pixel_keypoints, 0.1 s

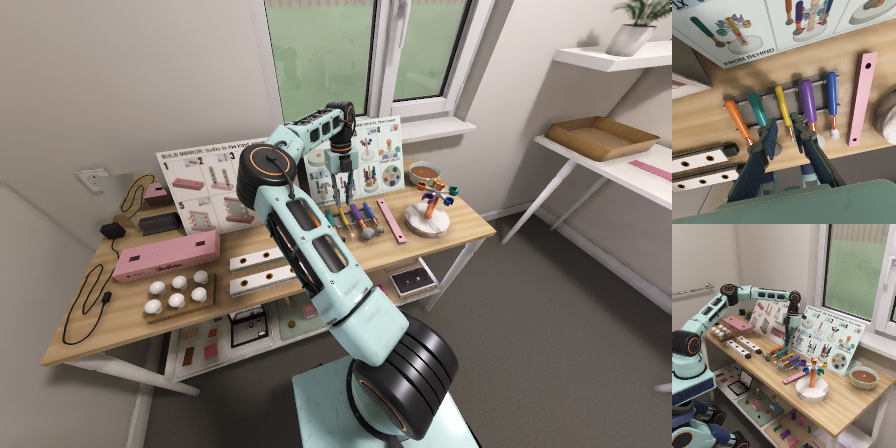R 26 -84 796, 5 79 61, 95 -23 22, 26. Base. Head -18 47. Camera 623, 0 -69 -73

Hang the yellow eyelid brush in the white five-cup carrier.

R506424516501471515512467515 B500500500 E501500
